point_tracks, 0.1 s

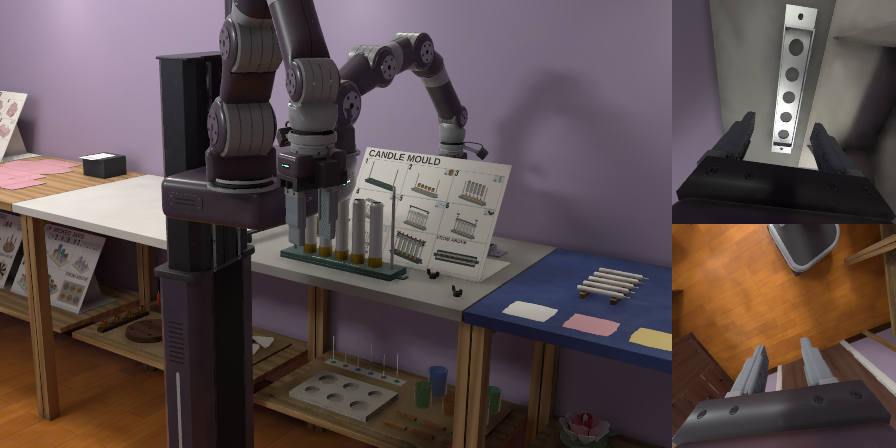R -36 13 1223, -1 96 27, 76 -16 63, 47. L 311 -72 2254, 0 96 27, -62 21 -76, 78. Base. Camera 649, 1 -97 -26
0: (311.6, 152.4, 1.191)
1: (293.3, 235.8, 1.202)
2: (328.2, 228.3, 1.244)
10: (450.3, 153.6, 2.222)
11: (439.2, 200.1, 2.217)
12: (457.5, 193.5, 2.291)
base: (0.000, 0.000, 0.000)

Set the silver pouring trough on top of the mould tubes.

0: (311.5, 152.5, 1.191)
1: (293.3, 235.9, 1.202)
2: (328.2, 228.3, 1.244)
10: (451.0, 173.3, 2.229)
11: (440.2, 219.7, 2.223)
12: (457.3, 212.7, 2.299)
